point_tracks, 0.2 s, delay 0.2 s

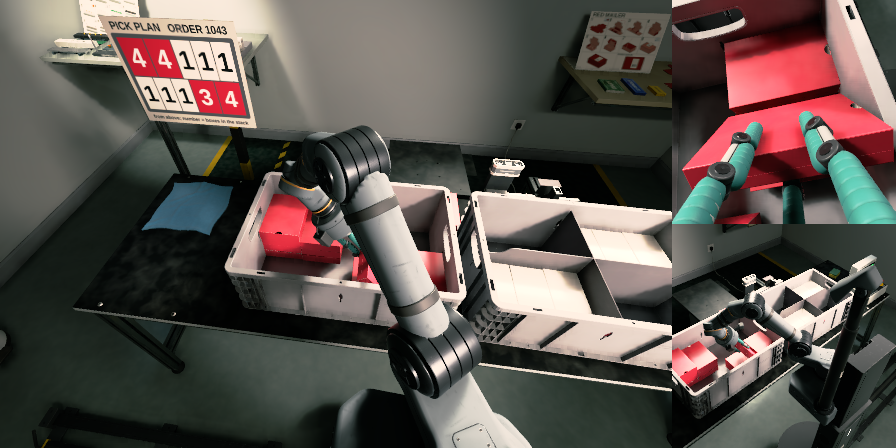R 97 80 808, 59 59 56, 29 49 -82, 45. Base. Head 10 49. Camera 871, 0 -66 -75
0: (345.9, 227.1, 0.741)
1: (366.9, 246.5, 0.835)
2: (376.4, 260.6, 0.781)
base: (0.000, 0.000, 0.000)
head: (0.175, 0.848)

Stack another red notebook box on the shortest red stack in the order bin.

0: (347.0, 235.8, 0.765)
1: (369.3, 257.0, 0.846)
2: (374.1, 264.3, 0.818)
